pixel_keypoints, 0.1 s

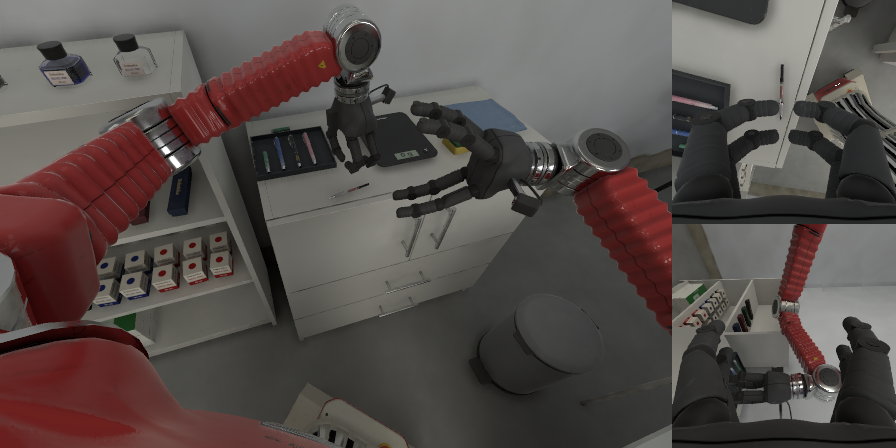R 105 -79 406, -100 2 -2, 0 -63 -77, 126, tips 18 -74 147, 18 74 147, -18 74 147, -18 -74 147. L 35 -130 625, 5 61 79, 49 68 -55, 13, tips 18 17 130, 18 -13 129, -18 -13 129, -18 13 130. Camera 1293, 0 -63 -77

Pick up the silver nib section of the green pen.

R661410499t500500500i500500500m500500500r500500500 L521327514524413505514398511t500499501i500497502m500497502r500503501
